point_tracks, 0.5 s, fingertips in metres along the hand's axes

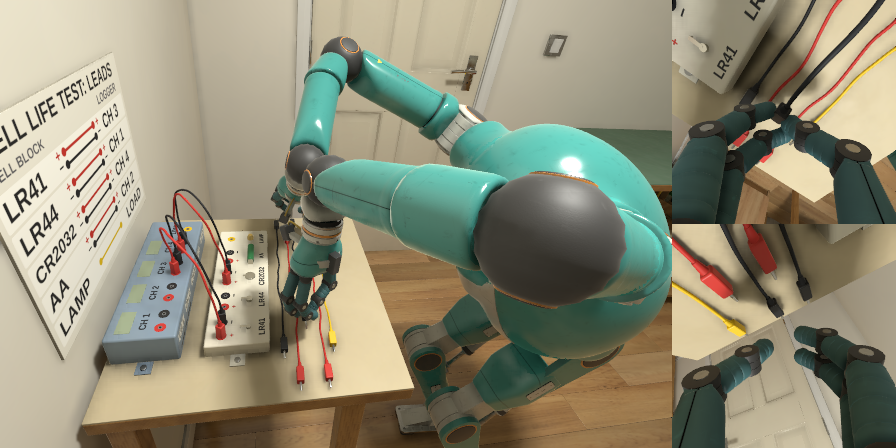R -98 -42 878, -19 27 94, -92 -38 -8, 18, tips 0 -18 145, 12 17 147, -12 17 147. L -45 143 622, -15 86 49, 70 -25 67, 0, tips 0 6 144, 12 -15 147, -12 1 144. Base. Camera 526, 8 -83 -55
0: (298.6, 187.0, 0.765)
1: (301.0, 208.3, 0.880)
2: (286.1, 202.2, 0.877)
3 thumb: (0.000, -0.018, 0.145)
4 index: (0.012, 0.017, 0.147)
5 middle: (-0.012, 0.017, 0.147)
10: (317.6, 249.1, 0.564)
11: (312.6, 305.7, 0.629)
12: (303.7, 310.5, 0.616)
13 thumb: (0.000, 0.006, 0.144)
14 index: (0.012, -0.015, 0.147)
15 middle: (-0.012, 0.001, 0.144)
base: (0.000, 0.000, 0.000)

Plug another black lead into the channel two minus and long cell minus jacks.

0: (299.9, 200.2, 0.763)
1: (301.5, 212.7, 0.882)
2: (286.8, 206.2, 0.877)
3 thumb: (0.000, -0.018, 0.146)
10: (322.6, 256.0, 0.546)
11: (312.6, 300.7, 0.630)
12: (304.0, 306.7, 0.617)
13 thumb: (0.000, -0.006, 0.138)
14 index: (0.012, 0.000, 0.142)
15 middle: (-0.012, 0.007, 0.141)
